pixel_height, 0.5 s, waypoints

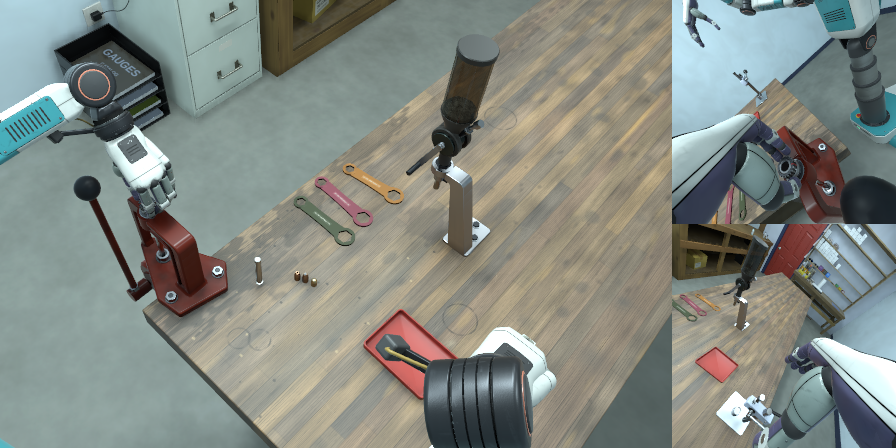R 196 648 248, 0 100 0, 68 0 73, 93, tips 15 -10 122, 21 103 119, 4 105 123, -13 105 119, -28 101 98. L -285 885 662, 1 100 0, -71 1 70, 32, tips 15 -24 122, 21 -71 123, 4 -71 123, -12 -71 120, -27 -73 108. Camera 1085, 5 81 58, 100 -6 0

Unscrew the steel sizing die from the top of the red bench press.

R477386437 L144201201500481501489t500495500i500506500m500506500r500506500l500506500
